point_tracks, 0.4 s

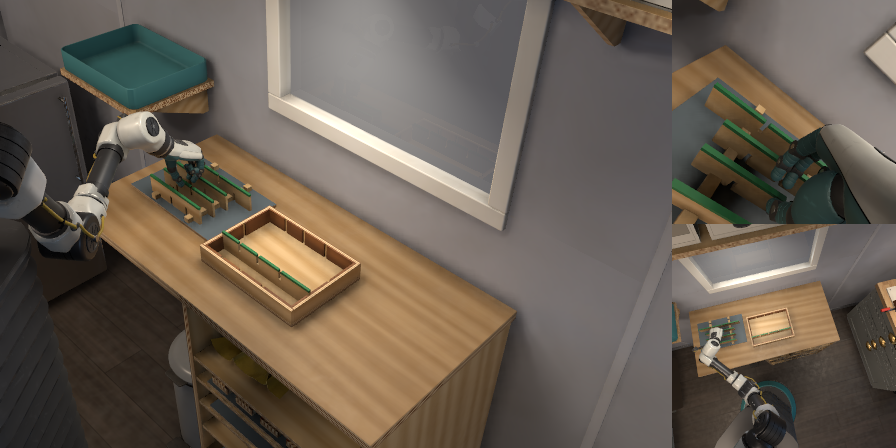R -365 -110 1824, 0 77 64, 69 -46 55, 16, tips 15 31 125, 23 62 125, 6 62 125, -10 40 66, -22 39 59. Base. Camera 1974, 3 -79 -62
0: (178.3, 136.4, 1.747)
1: (179.2, 181.0, 1.814)
2: (191.0, 174.7, 1.834)
3: (0.015, 0.031, 0.125)
4: (0.023, 0.062, 0.125)
5: (0.006, 0.062, 0.125)
6: (-0.010, 0.040, 0.066)
7: (-0.022, 0.039, 0.059)
base: (0.000, 0.000, 0.000)

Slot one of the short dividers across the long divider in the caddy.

0: (179.4, 142.2, 1.756)
1: (179.9, 186.3, 1.823)
2: (191.7, 179.9, 1.843)
6: (-0.010, 0.040, 0.065)
7: (-0.021, 0.039, 0.059)
